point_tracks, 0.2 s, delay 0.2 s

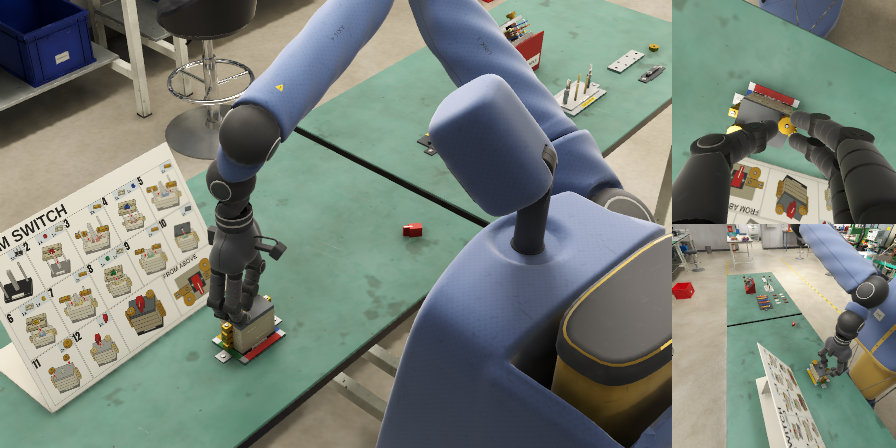R -161 138 1645, 0 79 61, -41 56 -72, 13, tips 0 -18 176, 15 17 178, -15 17 178. Base. Camera 1236, 0 -79 -62
0: (236.0, 249.7, 1.572)
1: (245.0, 298.5, 1.657)
2: (235.8, 310.3, 1.633)
3: (0.000, -0.018, 0.176)
4: (0.015, 0.017, 0.178)
5: (-0.015, 0.017, 0.178)
base: (0.000, 0.000, 0.000)

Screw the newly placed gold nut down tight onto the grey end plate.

0: (235.0, 249.6, 1.572)
1: (236.8, 298.3, 1.657)
2: (242.2, 310.5, 1.632)
4: (0.015, 0.016, 0.178)
5: (-0.015, 0.017, 0.177)
